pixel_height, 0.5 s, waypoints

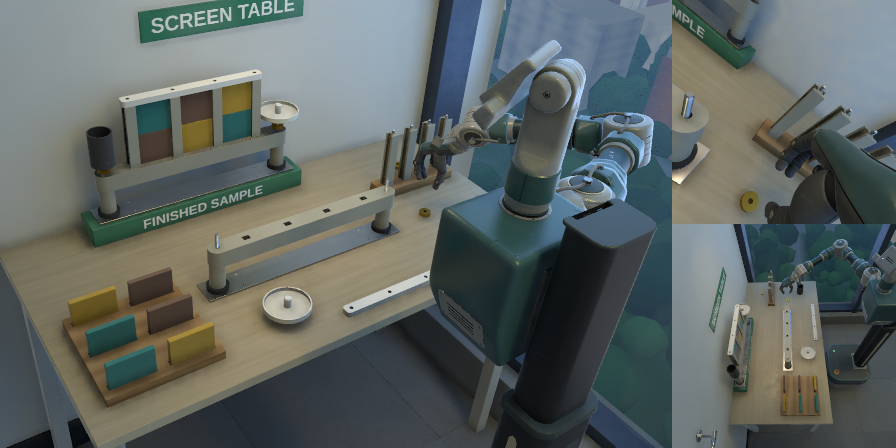R 304 965 1559, 0 100 0, -57 0 82, 36, tips 15 21 124, 24 72 125, 6 72 125, -10 40 66, -21 39 60. Base. Camera 1073, 4 58 81, 100 -7 0

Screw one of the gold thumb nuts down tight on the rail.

R425201040499500499501t500500500i500501500m500501500r500500500l500500500 B500500500
